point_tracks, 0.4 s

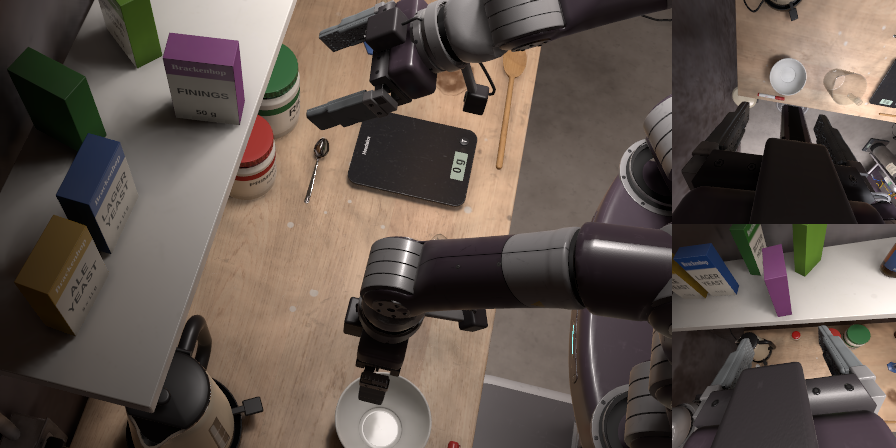R -7 -157 934, -80 18 57, 12 -88 46, 94. L 53 154 1036, -3 46 89, 24 -86 45, 94. Camera 1397, 3 -46 -89
0: (425.0, 42.2, 0.866)
1: (321.5, 120.2, 0.908)
2: (334.6, 34.5, 0.960)
10: (388.6, 315.6, 0.929)
11: (390.0, 309.2, 1.062)
12: (369.3, 398.5, 1.010)

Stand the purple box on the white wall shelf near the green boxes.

done
